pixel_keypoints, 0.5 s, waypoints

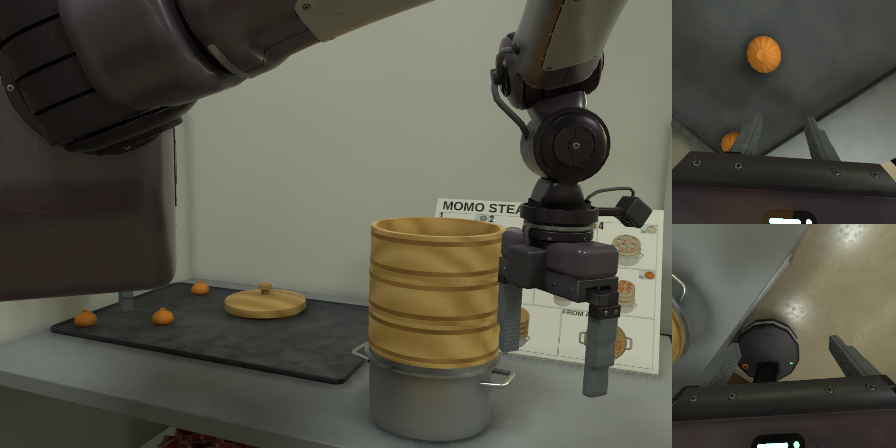R 208 132 600, -1 99 15, 38 14 -92, 110. L -409 151 1192, -1 99 14, 42 13 -90, 52. Base. Camera 400, 1 -99 -15

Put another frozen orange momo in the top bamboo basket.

R718520500668668500760737500 L246521536251615534249601537
